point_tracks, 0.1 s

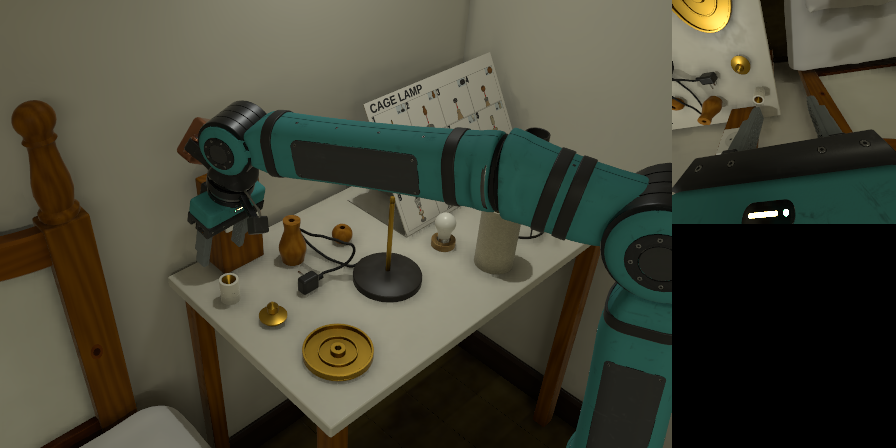R -183 37 1123, -21 69 69, -66 42 -62, 62. Camera 938, 1 -81 -59
0: (228.1, 191.9, 1.040)
1: (239.1, 235.3, 1.149)
2: (199.7, 257.9, 1.098)

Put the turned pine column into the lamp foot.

0: (253.1, 181.1, 1.099)
1: (256.2, 219.4, 1.211)
2: (220.6, 240.7, 1.159)
